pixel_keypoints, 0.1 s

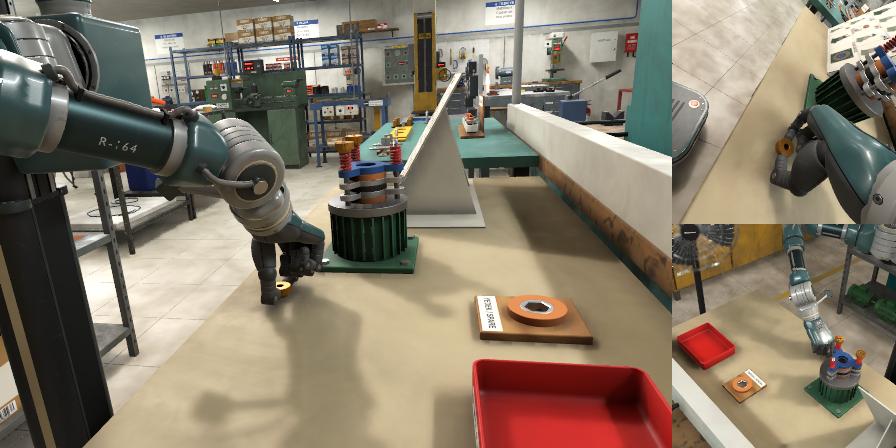R -69 97 641, 5 96 27, 29 -28 91, 12, tips 18 29 106, 18 65 107, 7 45 62, -10 43 56, -22 41 51. Base. Camera 264, -7 -96 -28

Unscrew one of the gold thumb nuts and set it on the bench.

R439478501441617498452600504t500498500i500501500m500500501r500500500l500500500 B500500500
